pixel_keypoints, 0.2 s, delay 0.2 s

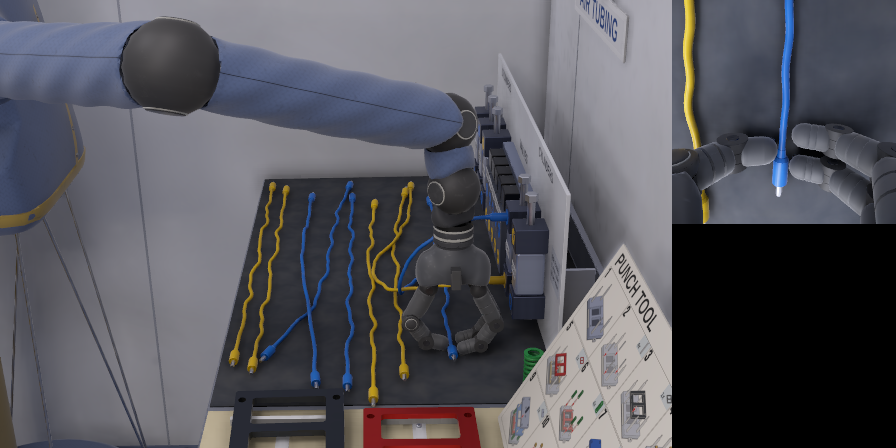R 180 192 1589, 3 93 36, 100 -3 -2, 11, tips 0 -17 158, 15 16 159, -15 16 160. Base. Camera 821, -3 -92 -40

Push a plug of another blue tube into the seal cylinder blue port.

R614577500608683500620683500t500506500i500493501m500495500 B500500500
